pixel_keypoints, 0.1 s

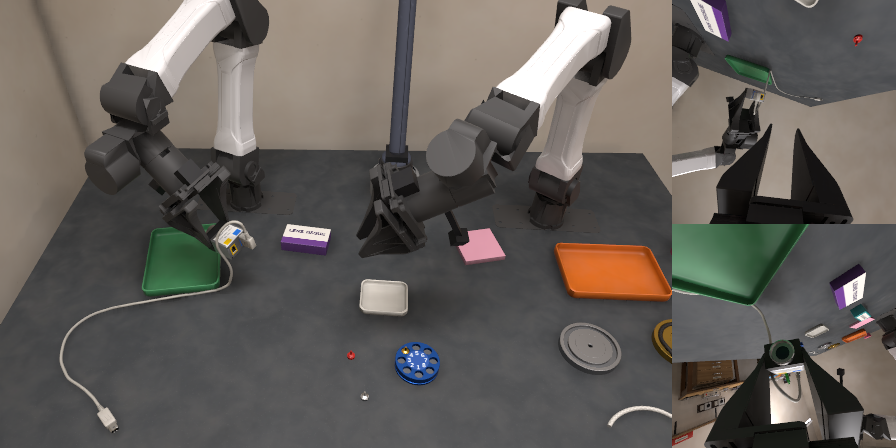R -197 13 902, 63 73 24, 56 -65 51, 44. L 43 28 790, -87 36 34, 6 76 -64, 30. Camera 725, 0 -74 -67

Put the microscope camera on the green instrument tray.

R323414540351518536377492527 L621464502547542495541501496
